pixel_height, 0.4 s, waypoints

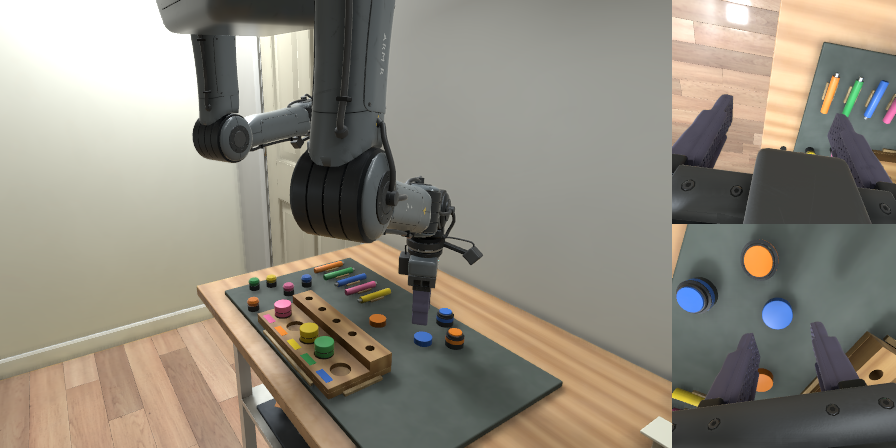R 162 441 766, 0 100 0, -26 0 -96, 50. L -39 307 1232, 0 100 0, 53 0 -85, 94. Base. Camera 527, 0 32 95, 100 1 0

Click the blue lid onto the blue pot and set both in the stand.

R423335027500496500500 L322185220500500500500 B500500500
